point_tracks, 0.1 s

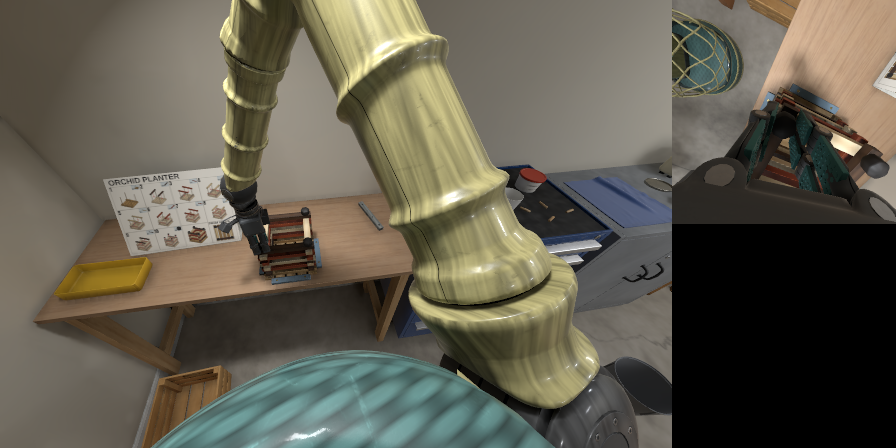R -241 65 771, 0 69 72, -33 -68 65, 26. Base. Head -27 46. Camera 781, 0 -69 -72
0: (249.6, 216.8, 0.684)
1: (260.2, 249.1, 0.756)
2: (258.4, 238.3, 0.786)
base: (0.000, 0.000, 0.000)
head: (-0.472, 0.803)

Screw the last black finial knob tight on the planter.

0: (249.6, 217.1, 0.685)
1: (260.2, 245.9, 0.766)
2: (258.7, 241.5, 0.778)
